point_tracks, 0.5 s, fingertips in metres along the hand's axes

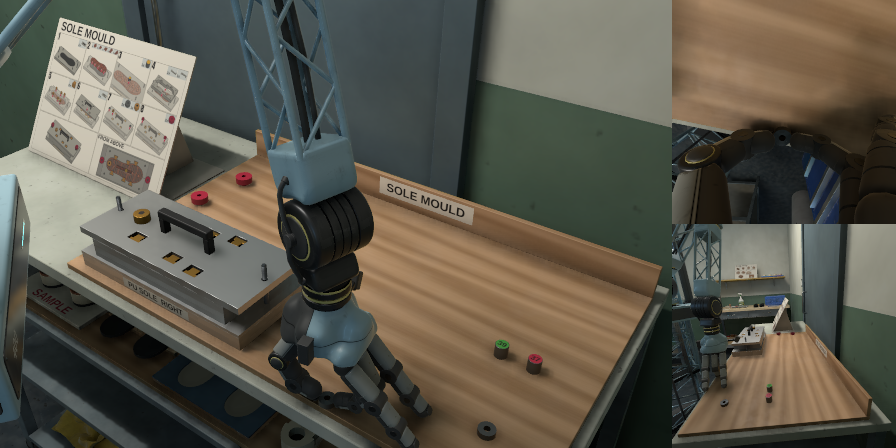R -10 233 936, 1 84 55, 90 23 -36, 17, tips 0 -23 158, 30 121 161, 0 17 160, -30 125 157. Base. Camera 729, 0 -84 -55
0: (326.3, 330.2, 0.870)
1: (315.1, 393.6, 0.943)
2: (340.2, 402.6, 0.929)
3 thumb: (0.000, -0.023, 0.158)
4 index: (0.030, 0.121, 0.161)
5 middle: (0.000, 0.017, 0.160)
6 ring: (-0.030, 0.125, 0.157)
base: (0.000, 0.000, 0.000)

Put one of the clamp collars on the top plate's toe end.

0: (326.0, 330.2, 0.871)
1: (320.2, 395.6, 0.940)
2: (334.5, 400.7, 0.933)
3 thumb: (0.000, -0.020, 0.156)
4 index: (0.030, 0.118, 0.163)
5 middle: (0.000, 0.012, 0.158)
6 ring: (-0.030, 0.117, 0.164)
